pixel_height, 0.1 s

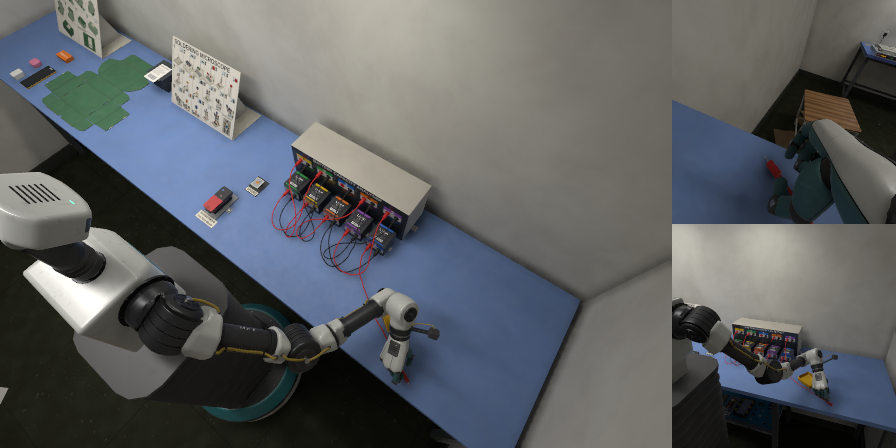R 183 1169 134, 34 90 -26, -56 -2 -83, 14, tips 17 26 106, 17 68 108, 6 44 74, -10 40 66, -21 39 60. Base. Camera 1207, -2 87 49, 100 3 0

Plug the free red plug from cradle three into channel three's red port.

R404371027503502500501t499500500i499500500m500500500r500500499l500500500 B500500500
